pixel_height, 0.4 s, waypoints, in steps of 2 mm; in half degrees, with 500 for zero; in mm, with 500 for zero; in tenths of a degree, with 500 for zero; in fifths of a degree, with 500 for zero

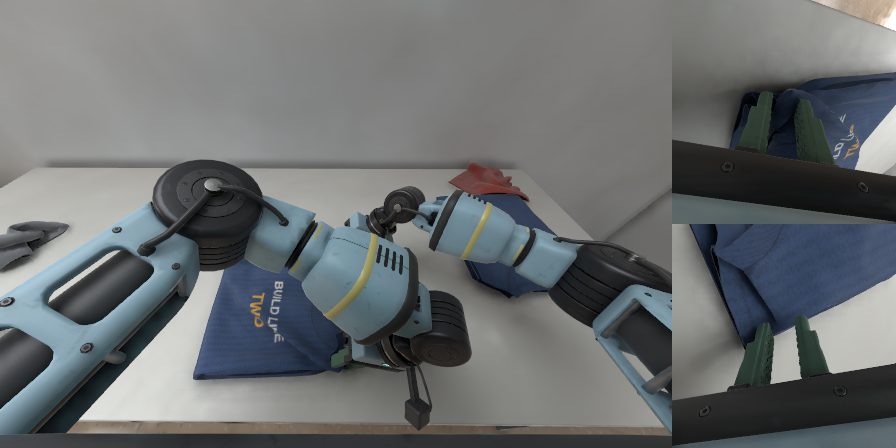R 22 482 362, -58 81 0, -81 -58 0, 22. L 16 482 114, -57 82 0, -82 -57 0, 22. Base. Head 0 46. Camera 1315, 0 72 70, 100 0 0

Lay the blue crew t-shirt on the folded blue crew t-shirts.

R361254415500500445500 L369360418500500445500 B500500500 E500500
